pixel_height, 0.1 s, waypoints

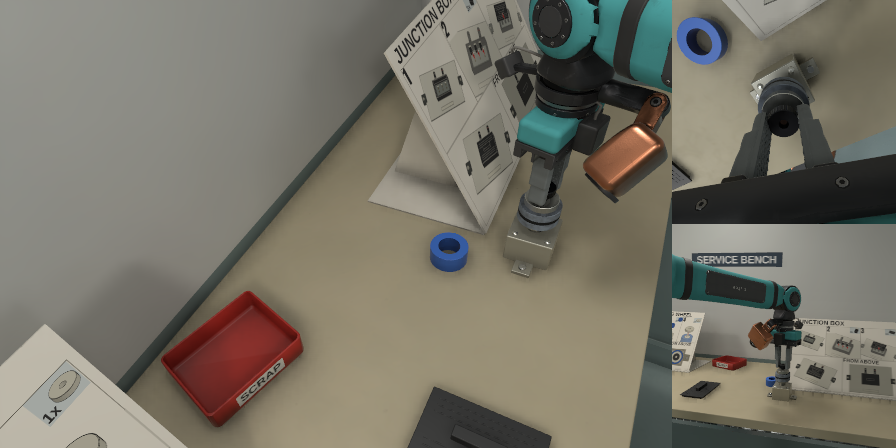R 214 446 478, 0 100 0, 70 0 71, 26. Camera 566, -8 71 70, 99 11 0

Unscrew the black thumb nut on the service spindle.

R545185120500456500474
